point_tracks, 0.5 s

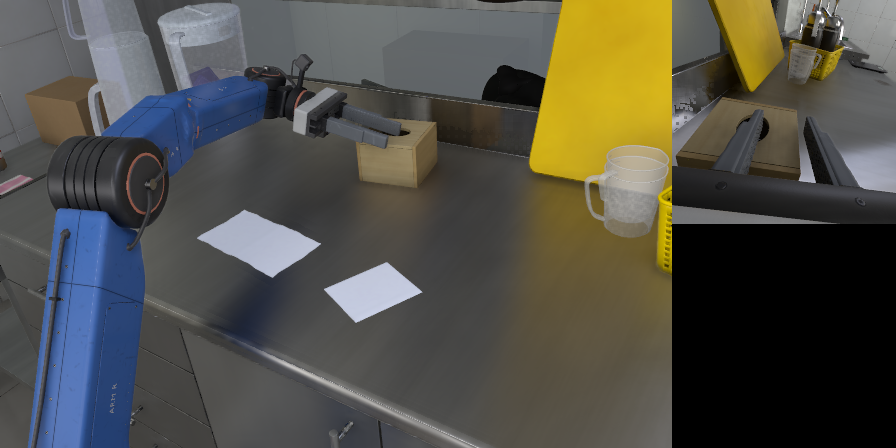R 96 -167 1183, 89 34 -31, -45 48 -75, 52. Camera 1432, -11 -85 -52
0: (329.7, 114.3, 1.220)
1: (394.1, 126.1, 1.210)
2: (379.0, 140.6, 1.156)

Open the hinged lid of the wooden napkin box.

0: (329.8, 114.7, 1.220)
1: (394.0, 126.8, 1.209)
2: (379.5, 140.7, 1.157)
